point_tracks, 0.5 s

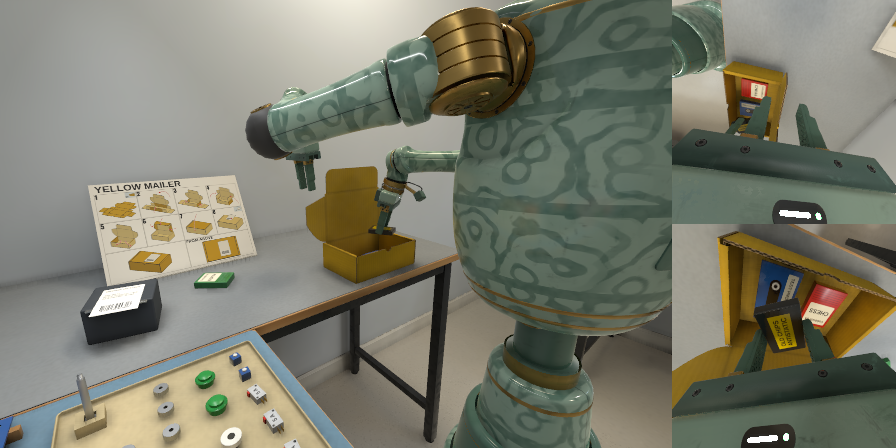R 142 11 964, -22 91 34, -39 24 -89, 49. L -81 -108 873, 12 94 33, -60 -20 78, 35. Base. Camera 374, -1 -97 -25
0: (391.9, 189.7, 0.924)
1: (383.7, 223.8, 0.995)
2: (378.1, 229.4, 0.933)
10: (299.2, 140.6, 0.833)
11: (301.0, 183.4, 0.895)
12: (311.4, 185.4, 0.852)
base: (0.000, 0.000, 0.000)

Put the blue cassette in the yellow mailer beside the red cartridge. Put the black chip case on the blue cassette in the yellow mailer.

0: (390.5, 209.6, 0.942)
1: (382.3, 241.8, 1.012)
2: (376.9, 248.1, 0.953)
10: (299.2, 140.7, 0.833)
11: (301.0, 183.5, 0.895)
12: (311.4, 185.5, 0.852)
